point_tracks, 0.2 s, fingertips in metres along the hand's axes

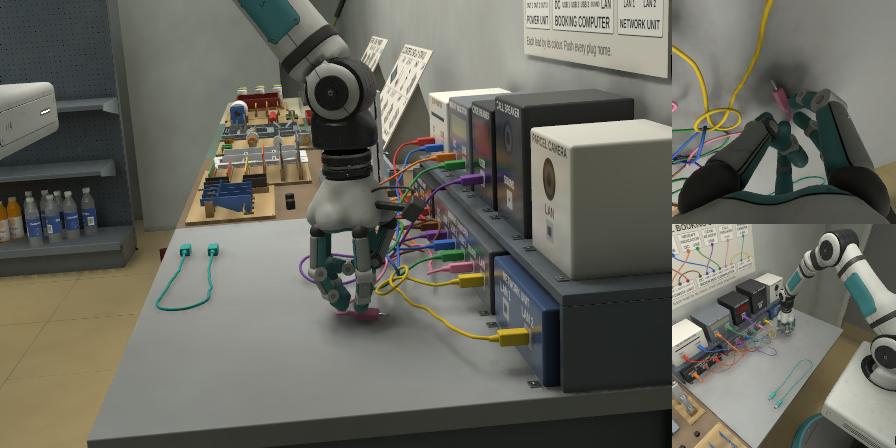R 25 87 1136, 8 97 23, -99 5 13, 30, tips 0 28 100, 21 -6 147, 12 16 147, -12 17 147, -21 -7 147. Base. Camera 379, -7 -97 -23
0: (348.6, 198.5, 1.108)
1: (375.9, 293.4, 1.132)
2: (335.5, 294.9, 1.139)
3 thumb: (0.000, 0.028, 0.100)
4 index: (0.021, -0.006, 0.147)
5 middle: (0.012, 0.016, 0.147)
6 ring: (-0.012, 0.017, 0.147)
7 little: (-0.021, -0.007, 0.147)
base: (0.000, 0.000, 0.000)

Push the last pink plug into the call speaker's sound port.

0: (350.5, 209.3, 1.111)
1: (377.5, 303.9, 1.135)
2: (337.3, 305.0, 1.142)
4 index: (0.020, -0.006, 0.147)
6 ring: (-0.012, 0.018, 0.147)
